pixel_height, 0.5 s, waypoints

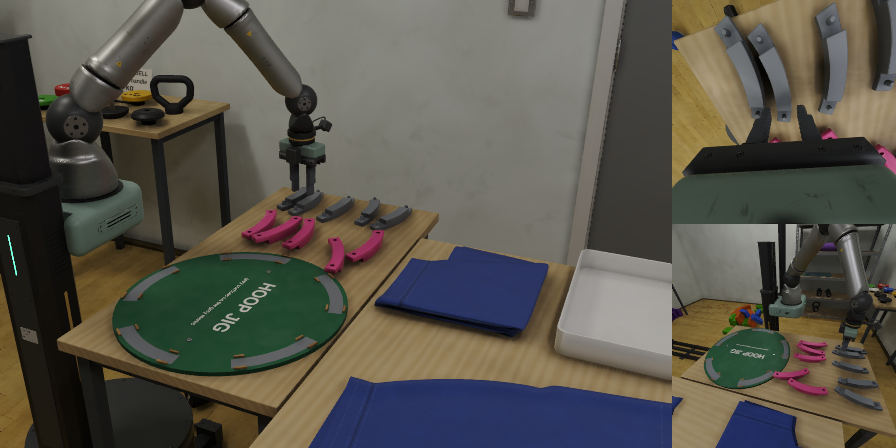R -84 631 1641, 0 100 0, 81 0 -59, 37. Camera 685, 0 41 91, 100 0 0

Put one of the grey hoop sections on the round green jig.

R302203012
